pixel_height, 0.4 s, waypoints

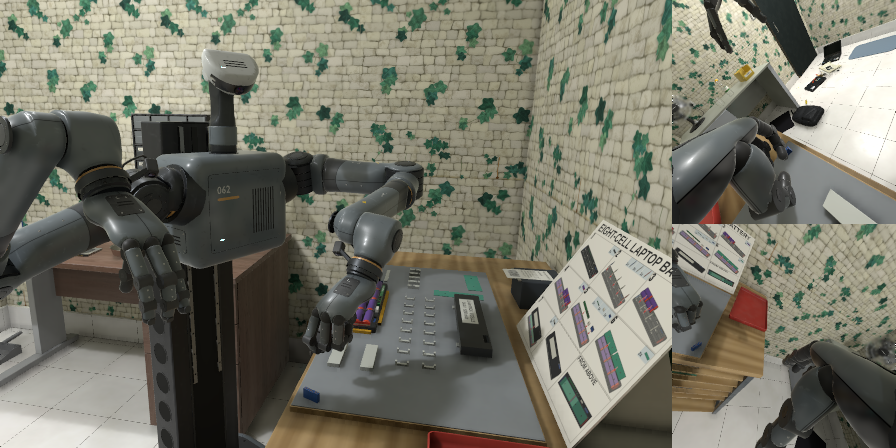R -239 224 557, 0 100 -1, 78 0 -62, 96, tips 17 -13 122, 29 106 123, 6 107 125, -18 107 121. L -2 391 726, -4 100 -1, 62 3 79, 7, tips 17 -30 107, 25 -63 109, 6 -44 75, -13 -40 66. Base. Camera 461, 0 22 98, 100 -2 0

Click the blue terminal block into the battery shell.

R148293237t500500500i500500500m500500500r500500500 L316379051501476496499t500500501i500500500m500500499r500500499 B500500500
